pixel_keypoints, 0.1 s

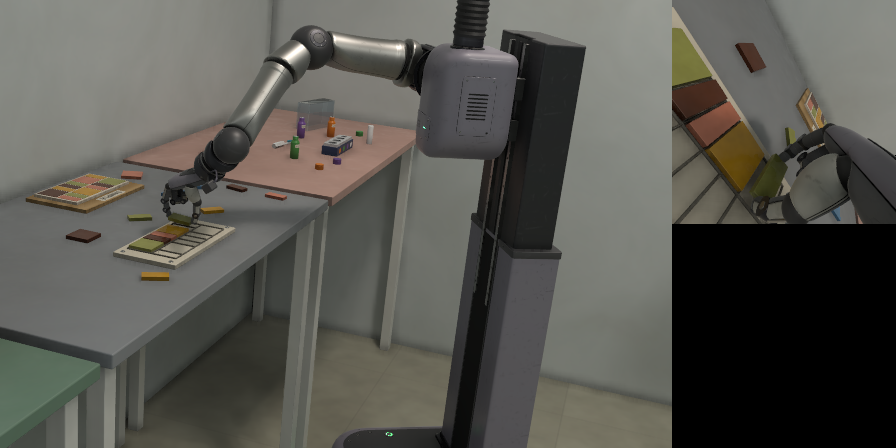R -313 -17 1845, -11 87 49, -93 -26 25, 28, tips 12 11 105, 13 66 105, 5 37 53, -9 36 47. Base. Camera 605, 9 -95 -30

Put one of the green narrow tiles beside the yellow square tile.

R348414501353497502339491500t500514499i501486498m500500500r500500500 B500500500
